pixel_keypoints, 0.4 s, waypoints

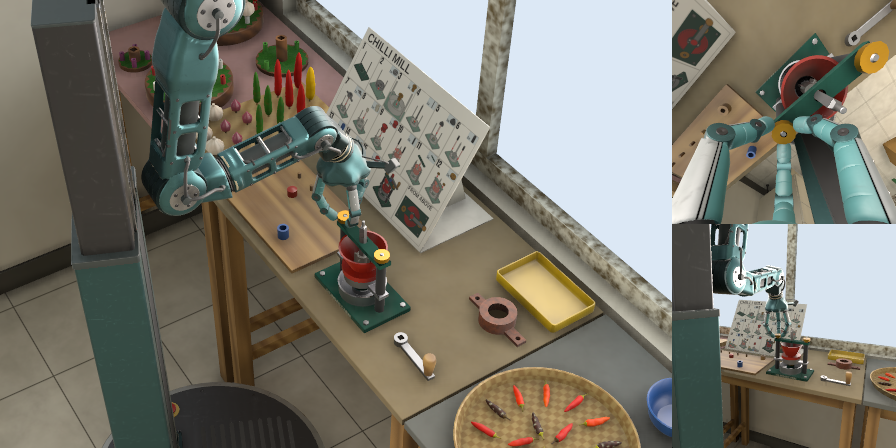R 18 -19 2112, 5 78 62, -64 50 -58, 28, tips 0 -22 152, 19 11 152, -20 11 152. Base. Camera 1590, 0 -73 -68

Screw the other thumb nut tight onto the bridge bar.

R506407500507472503510497497t500500500i502501500m500500500 B500500500
